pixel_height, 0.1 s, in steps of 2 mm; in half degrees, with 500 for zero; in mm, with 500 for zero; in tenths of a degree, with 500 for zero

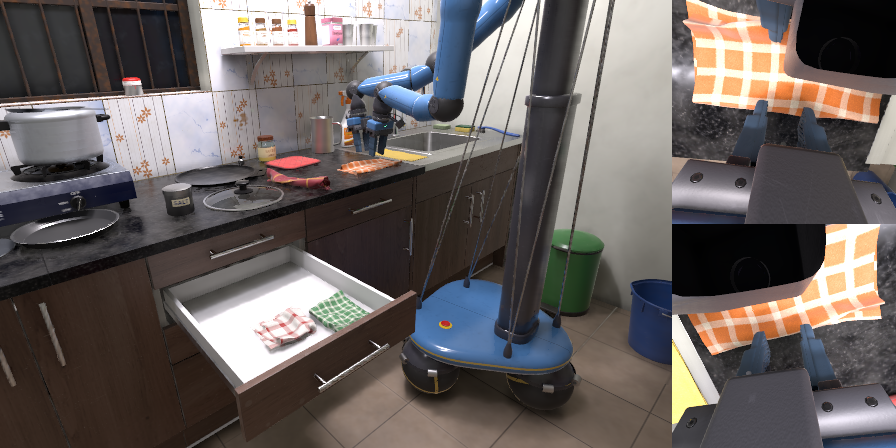R 98 313 1587, 11 98 -15, -81 0 -59, 35. L 145 314 1517, -11 98 15, 80 0 59, 34. Base. Camera 1182, -1 37 93, 100 4 0

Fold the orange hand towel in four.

R362148434500495500500 L376151434500495500500 B500500500
